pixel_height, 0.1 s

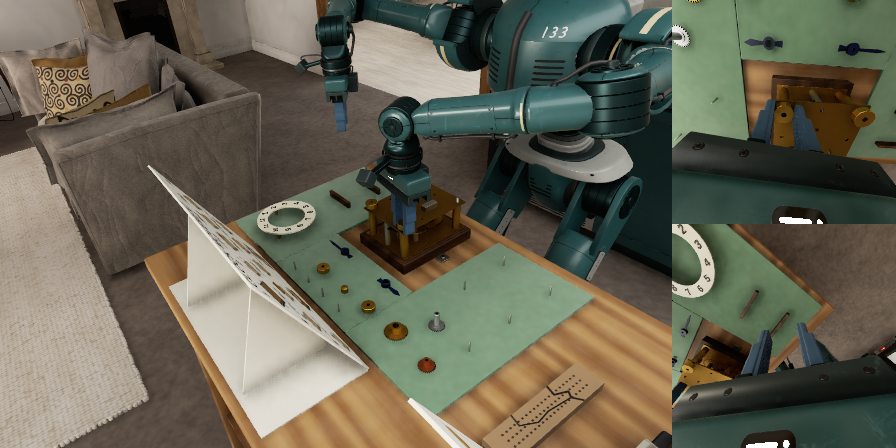R -31 451 1091, 0 100 1, 10 -1 99, 34. L 75 526 759, 0 100 0, -42 -1 91, 24. Base. Camera 621, -6 56 83, 99 10 0

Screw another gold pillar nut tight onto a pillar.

L403222095500500500518 B500500500
